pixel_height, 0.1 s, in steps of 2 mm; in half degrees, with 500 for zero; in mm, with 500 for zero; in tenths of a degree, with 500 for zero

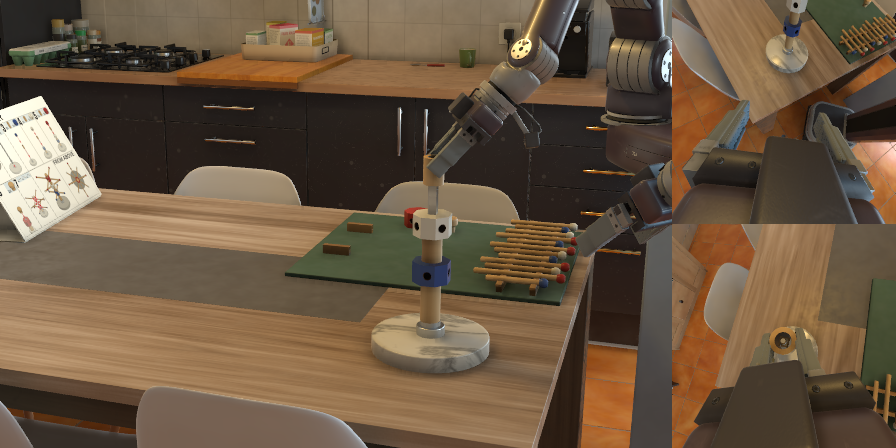R 159 381 1610, -67 74 -2, -4 -1 100, 33. L 366 404 1283, -41 67 62, 84 1 54, 94. Base. Camera 1445, 0 29 96, 100 1 0

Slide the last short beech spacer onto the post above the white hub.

R434182516500500500490 L614236521500500500500 B500500500
